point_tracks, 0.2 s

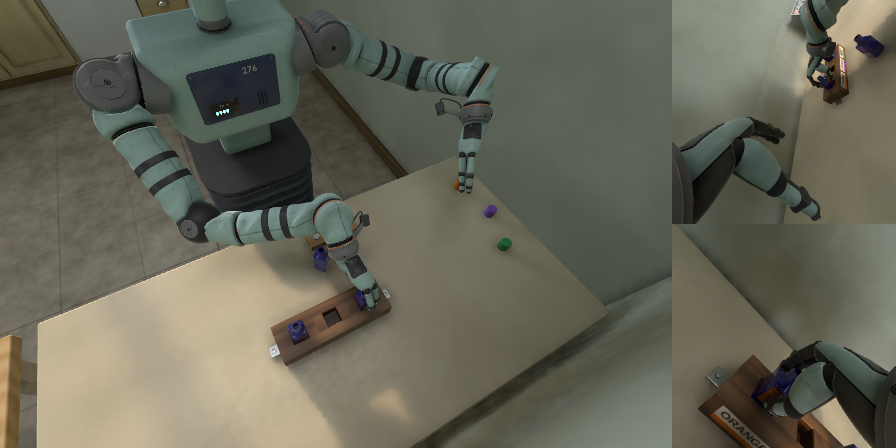R 64 160 687, 11 71 69, 45 58 -68, 28, tips 12 18 105, 20 58 105, 5 59 105. L 291 -106 700, 20 79 59, 32 -62 72, 81, tips 13 10 103, 20 -89 104, 6 -90 105. Base. Camera 724, 1 -55 -83
0: (361.2, 261.6, 0.605)
1: (358.7, 288.0, 0.704)
2: (369.9, 304.2, 0.671)
3: (0.012, 0.018, 0.105)
4: (0.020, 0.058, 0.105)
5: (0.005, 0.059, 0.105)
10: (467.7, 123.4, 0.630)
11: (465.6, 164.7, 0.736)
12: (464.4, 187.5, 0.664)
13: (0.013, 0.010, 0.103)
14: (0.020, -0.089, 0.104)
15: (0.006, -0.090, 0.105)
base: (0.000, 0.000, 0.000)

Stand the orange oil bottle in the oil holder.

0: (361.1, 261.7, 0.604)
1: (360.2, 290.2, 0.698)
2: (368.4, 301.8, 0.675)
3: (0.012, 0.019, 0.105)
5: (0.005, 0.058, 0.105)
10: (467.7, 123.4, 0.630)
11: (465.6, 164.6, 0.736)
12: (464.4, 187.5, 0.664)
